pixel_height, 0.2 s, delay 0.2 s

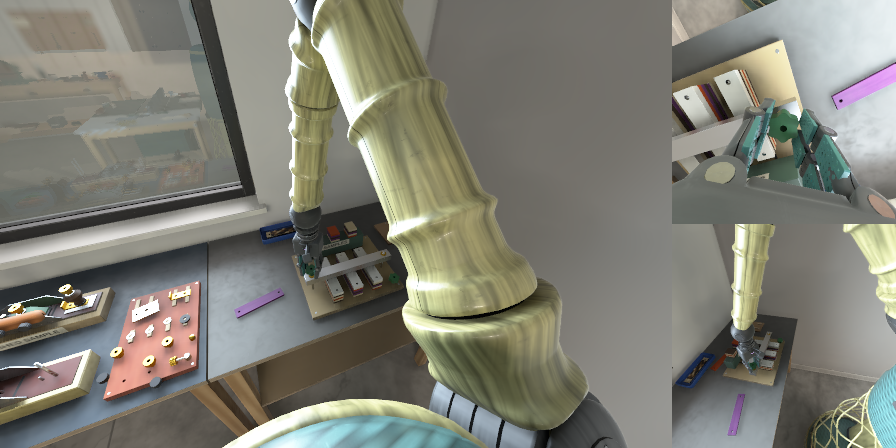R -84 643 550, 0 100 0, -97 0 24, 35. Base. Camera 757, 0 63 77, 100 0 0

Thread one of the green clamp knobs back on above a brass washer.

R309267114500607500490 B500500500
